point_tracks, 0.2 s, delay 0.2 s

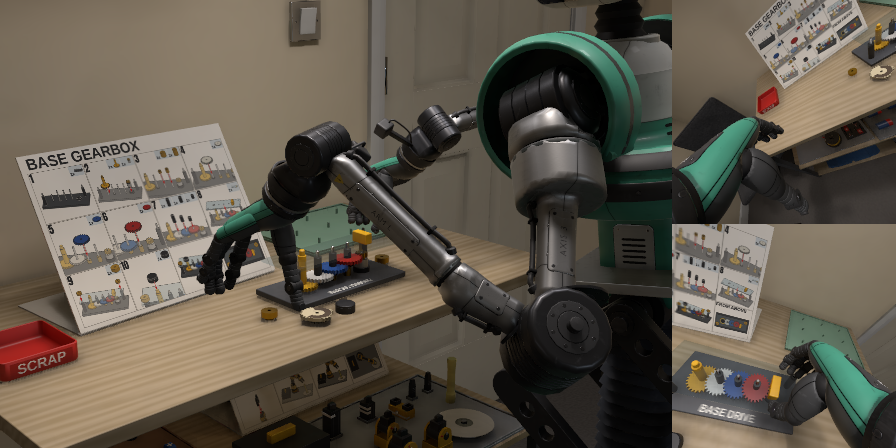R 54 -5 1701, -28 96 10, -55 -24 80, 49, tips 15 15 124, 21 79 126, 4 79 125, -13 80 122, -28 81 109. L -94 84 1169, 0 96 28, 80 16 -57, 96, tips 15 12 123, 21 -106 124, 4 -106 125, -13 -107 122, -28 -104 102. Base. Camera 580, 0 -96 -28
0: (383.3, 156.3, 1.688)
1: (375.8, 224.9, 1.673)
2: (353.9, 215.7, 1.729)
3: (0.015, 0.015, 0.124)
4: (0.021, 0.079, 0.126)
5: (0.004, 0.079, 0.125)
6: (-0.013, 0.080, 0.122)
7: (-0.028, 0.081, 0.109)
10: (257.1, 196.7, 1.135)
11: (296.1, 300.0, 1.135)
12: (225.2, 280.9, 1.202)
13: (0.015, 0.012, 0.123)
14: (0.021, -0.106, 0.124)
15: (0.004, -0.106, 0.125)
16: (-0.013, -0.107, 0.122)
17: (-0.028, -0.104, 0.102)
base: (0.000, 0.000, 0.000)

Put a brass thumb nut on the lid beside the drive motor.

0: (383.3, 156.3, 1.688)
1: (377.7, 225.7, 1.668)
2: (352.1, 214.9, 1.733)
3: (0.015, -0.006, 0.124)
4: (0.016, 0.101, 0.125)
5: (0.005, 0.048, 0.096)
6: (-0.011, 0.046, 0.099)
7: (-0.024, 0.055, 0.102)
10: (257.1, 196.8, 1.135)
11: (296.0, 300.1, 1.135)
12: (225.1, 281.0, 1.202)
